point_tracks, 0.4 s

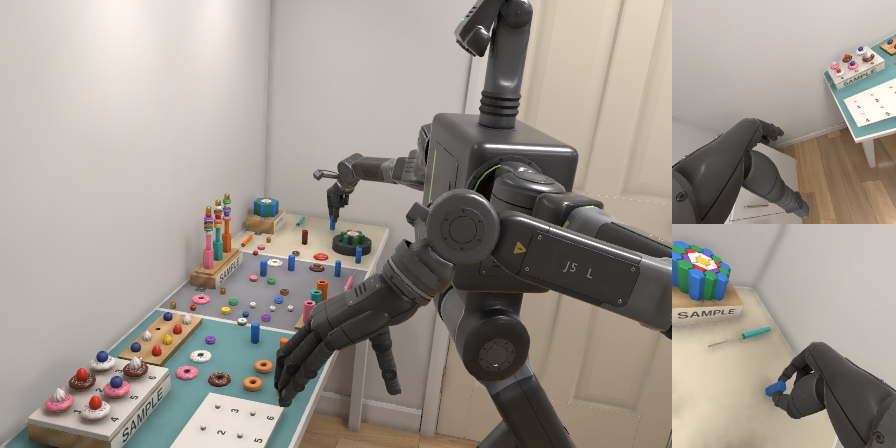R -9 -22 2001, -7 94 34, -30 -34 89, 4, tips 15 32 124, 16 58 126, 7 44 68, -10 40 59, -21 41 54. L 5 175 674, -7 94 33, 99 4 10, 96, tips 15 12 123, 21 -106 124, 4 -106 125, -13 -107 122, -28 -104 102. Base. Camera 1503, 7 -94 -33
0: (334.8, 180.7, 1.961)
1: (333.4, 217.5, 1.990)
2: (331.2, 215.1, 2.012)
3: (0.015, 0.032, 0.124)
4: (0.016, 0.058, 0.126)
5: (0.007, 0.044, 0.068)
6: (-0.010, 0.040, 0.059)
7: (-0.021, 0.041, 0.054)
10: (347.9, 283.4, 0.634)
11: (391.8, 383.7, 0.680)
12: (286.4, 382.3, 0.668)
13: (0.015, 0.012, 0.123)
14: (0.021, -0.106, 0.124)
15: (0.004, -0.106, 0.125)
16: (-0.013, -0.107, 0.122)
17: (-0.028, -0.104, 0.102)
base: (0.000, 0.000, 0.000)

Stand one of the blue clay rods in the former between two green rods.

0: (336.6, 167.8, 1.933)
1: (334.9, 205.2, 1.965)
2: (332.8, 203.2, 1.982)
3: (0.015, 0.040, 0.122)
4: (0.017, 0.050, 0.123)
5: (0.007, 0.044, 0.064)
6: (-0.010, 0.041, 0.057)
7: (-0.021, 0.042, 0.052)
10: (347.9, 283.8, 0.634)
11: (391.8, 384.0, 0.680)
12: (286.4, 382.6, 0.668)
